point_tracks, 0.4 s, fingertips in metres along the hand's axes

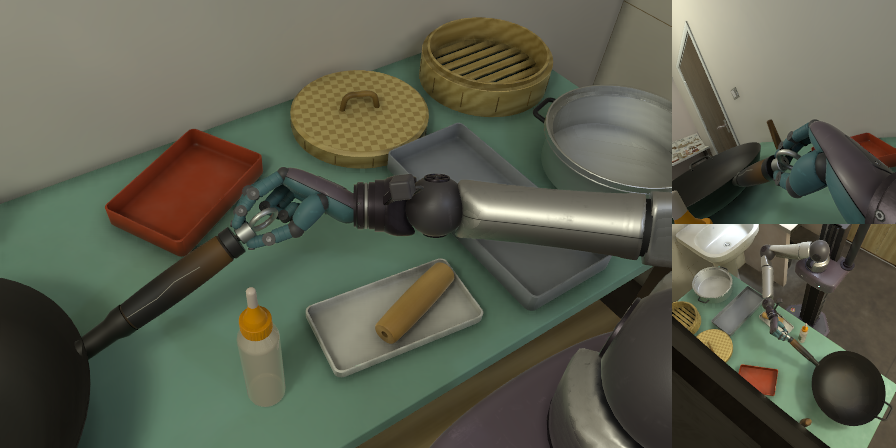R -109 7 783, -80 59 -7, -59 -79 17, 13, tips 12 31 124, 23 60 125, 6 59 125, -10 43 56, -22 42 51. Base. Camera 1620, 1 -67 -74
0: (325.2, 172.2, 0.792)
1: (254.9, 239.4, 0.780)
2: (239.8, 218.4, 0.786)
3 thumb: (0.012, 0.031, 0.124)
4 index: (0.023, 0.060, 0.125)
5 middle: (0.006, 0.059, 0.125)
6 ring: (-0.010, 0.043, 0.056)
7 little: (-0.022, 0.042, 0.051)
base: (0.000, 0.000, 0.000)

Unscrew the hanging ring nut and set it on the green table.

0: (327.3, 170.7, 0.792)
1: (254.1, 233.7, 0.781)
2: (244.8, 220.8, 0.784)
3 thumb: (0.017, 0.047, 0.120)
4 index: (0.022, 0.052, 0.123)
5 middle: (0.006, 0.055, 0.123)
6 ring: (-0.011, 0.043, 0.056)
7 little: (-0.021, 0.041, 0.051)
